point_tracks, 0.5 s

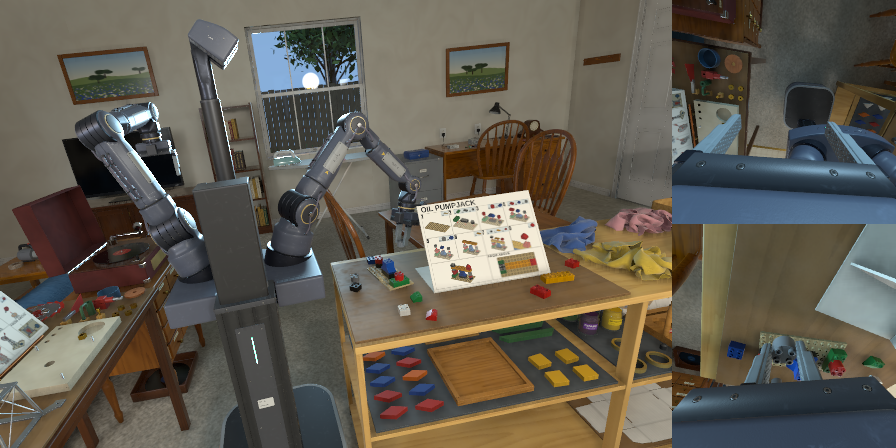R 256 67 1403, -10 98 18, 57 21 -79, 30. L -660 -188 1360, 11 94 33, 97 -17 16, 110. Base. Camera 661, -11 -94 -33
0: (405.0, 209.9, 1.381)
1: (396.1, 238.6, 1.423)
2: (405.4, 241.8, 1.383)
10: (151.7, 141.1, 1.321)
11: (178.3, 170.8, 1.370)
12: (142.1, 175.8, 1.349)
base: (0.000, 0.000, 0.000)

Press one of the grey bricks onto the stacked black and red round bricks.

0: (382.8, 212.9, 1.376)
1: (377.0, 242.6, 1.405)
2: (380.5, 243.9, 1.390)
10: (151.5, 141.1, 1.320)
11: (178.2, 170.8, 1.370)
12: (142.0, 175.9, 1.349)
